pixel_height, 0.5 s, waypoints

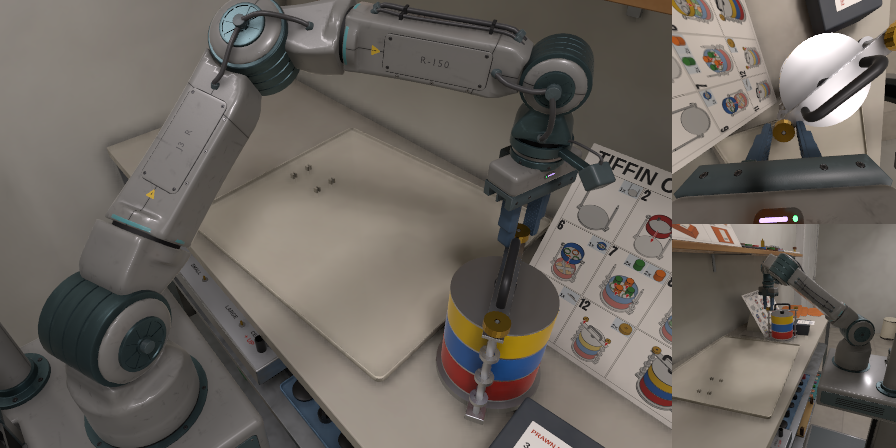R 225 464 523, 0 100 1, -87 0 -49, 34. Base. Camera 668, -3 64 77, 100 5 0

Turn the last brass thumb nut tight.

R518230204499392499500 B500500500
